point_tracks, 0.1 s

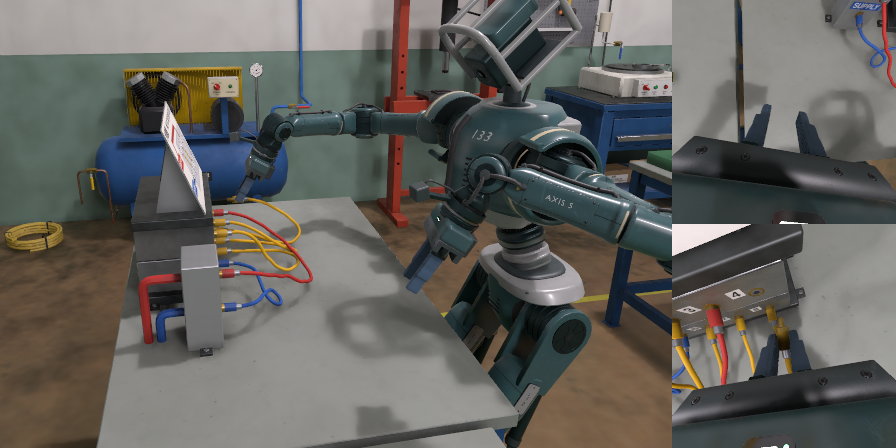R -253 -74 1631, -50 83 24, -15 -36 92, 16. L 126 89 1010, -52 79 31, 1 -36 93, 36. Base. Camera 1517, 1 -93 -36
0: (260.4, 156.0, 1.602)
1: (239.0, 197.3, 1.614)
2: (238.9, 193.0, 1.647)
10: (455.1, 219.0, 0.973)
11: (410.5, 270.0, 1.036)
12: (414.3, 285.2, 0.984)
base: (0.000, 0.000, 0.000)

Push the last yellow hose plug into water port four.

0: (254.8, 156.8, 1.583)
1: (233.7, 198.6, 1.595)
2: (232.9, 195.3, 1.620)
10: (454.9, 219.0, 0.973)
11: (410.4, 270.0, 1.037)
12: (414.1, 285.3, 0.984)
